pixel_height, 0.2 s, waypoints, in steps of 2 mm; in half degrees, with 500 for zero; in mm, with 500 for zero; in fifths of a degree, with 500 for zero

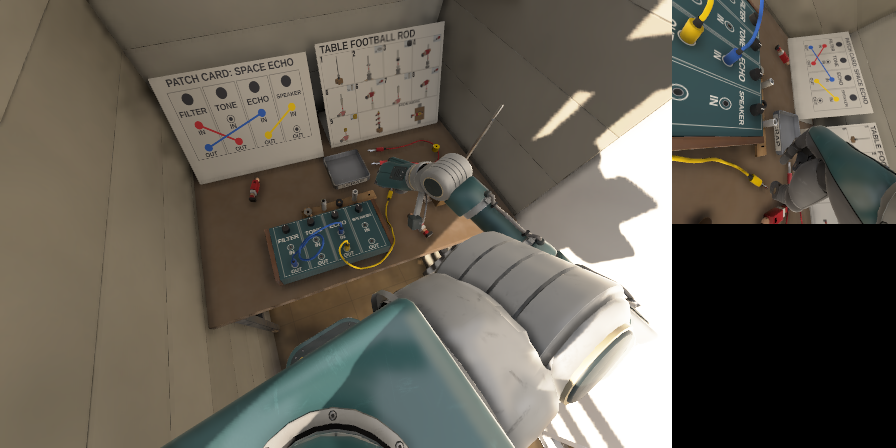R 152 567 403, 21 90 38, -90 2 43, 15, tips 15 26 124, 15 68 126, 6 43 74, -10 40 65, -21 39 59. Head -30 63. Camera 1397, 0 89 45, 100 0 0

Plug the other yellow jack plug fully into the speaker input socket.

R390191406514491494499t500500500i500500500m500500500r500500500l500500499
